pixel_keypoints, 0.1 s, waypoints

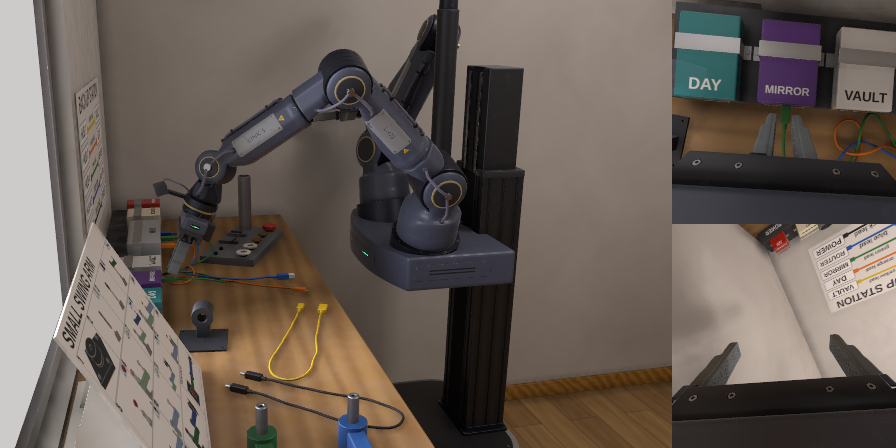R -61 -320 2013, -99 14 -4, 3 -8 -100, 110. L -333 87 1432, -41 90 15, -23 -27 94, 18. Base. Camera 548, 1 -96 -27

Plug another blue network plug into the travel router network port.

R519325500 L375471490351544497352557482 B500500500
